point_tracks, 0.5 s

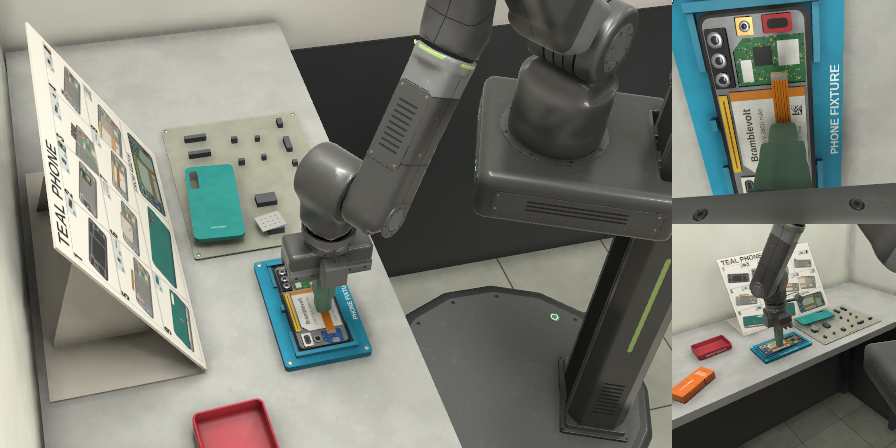R -18 105 1361, -6 71 70, 96 -15 24, 0. Camera 1060, 6 -71 -71
0: (326.8, 238.9, 1.277)
1: (314.7, 301.4, 1.359)
2: (328.8, 298.8, 1.364)

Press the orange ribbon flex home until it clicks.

0: (327.4, 247.8, 1.290)
1: (315.6, 309.1, 1.372)
2: (329.6, 306.6, 1.377)
